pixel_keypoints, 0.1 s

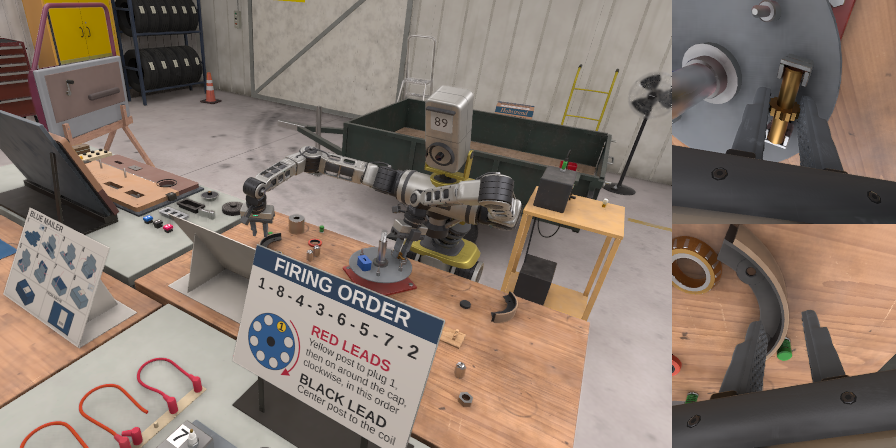R -278 32 1581, -3 73 68, -99 -10 7, 30. L 218 105 1479, -30 88 36, 87 9 48, 23. Base. Camera 865, 6 -88 -47

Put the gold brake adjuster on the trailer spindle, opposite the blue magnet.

R421481505431518505417515505 L574499500569545503555544498 B500500500
